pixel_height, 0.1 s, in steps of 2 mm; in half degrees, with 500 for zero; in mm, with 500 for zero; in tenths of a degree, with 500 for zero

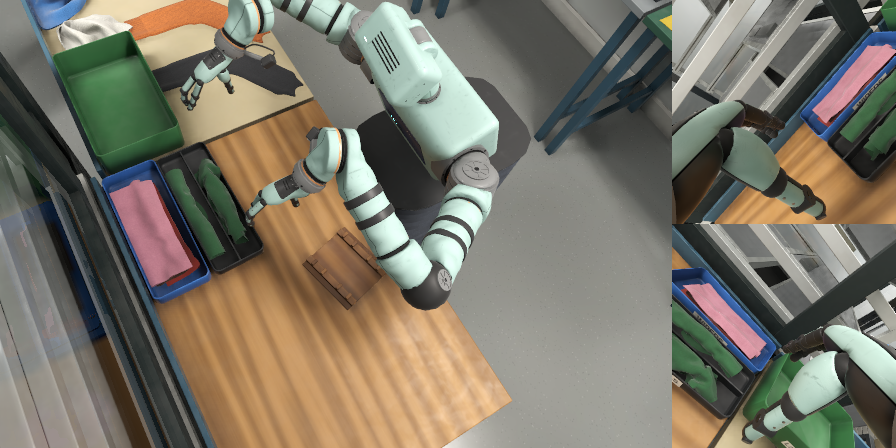R -191 907 687, -10 99 -7, -83 -12 -54, 81, tips 12 -9 104, 18 88 105, 3 87 105. L -46 907 427, -11 99 -5, 90 12 42, 81, tips 12 9 104, 18 -87 105, 3 -87 106. Base. Camera 1938, 8 91 40, 100 -8 0

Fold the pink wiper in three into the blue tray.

R212095516501500498500t500498499i500502500m500502500 L276209516500500498500t500502499i500498500m500497500
